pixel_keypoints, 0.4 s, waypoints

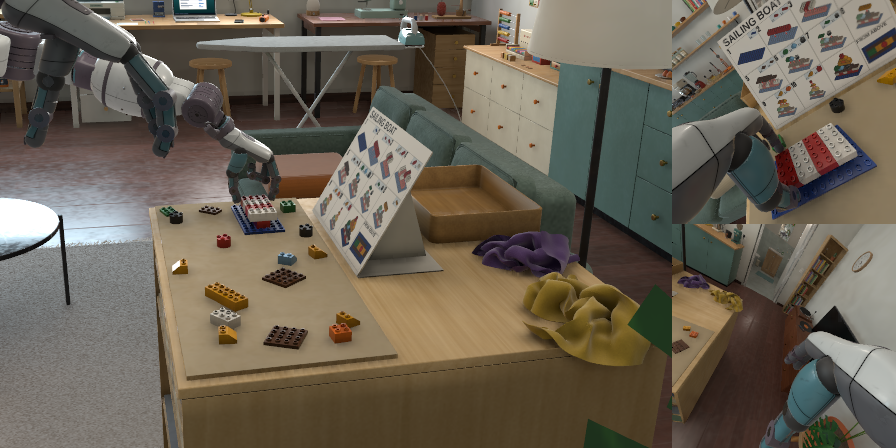R -264 -100 979, -3 94 34, 100 3 0, 119, tips 21 -14 152, 30 130 154, 6 130 155. L -199 -71 2133, -2 94 35, -96 8 -28, 42, tips 22 -16 153, 21 -101 154, 9 -56 78. Base. Camera 736, 2 -94 -35

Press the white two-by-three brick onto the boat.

R257203500t500500500 L416368477401441480431440476t500507500i500495500m500501512 B500500500
